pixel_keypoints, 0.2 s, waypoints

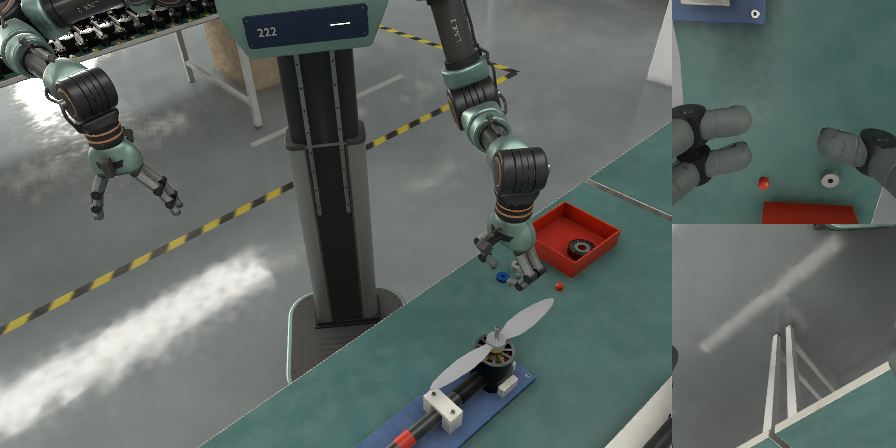R -374 -28 994, 10 76 64, 99 -10 -3, 126, tips 0 -75 146, 12 74 147, -12 74 147. L 312 95 984, 10 77 63, -59 -47 66, 35, tips 0 27 129, 12 -25 131, -12 -25 131. Base. Camera 868, -10 -77 -64

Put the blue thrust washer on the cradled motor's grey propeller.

R278395500264482500340470500 L674493551657553545677573550t500500501i500500500m500500500 B500500500
